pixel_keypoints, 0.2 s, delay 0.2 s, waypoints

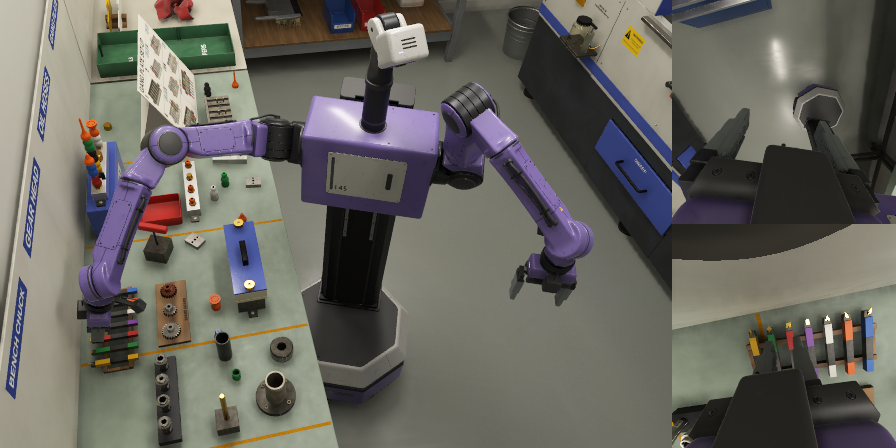R -576 259 1408, -31 65 69, -22 -76 61, 26. L 462 164 1343, -6 64 76, -99 -15 5, 94. Base. Camera 1351, 6 -64 -76

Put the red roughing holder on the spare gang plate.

R265628529264679528264656527 L715559500 B500500500
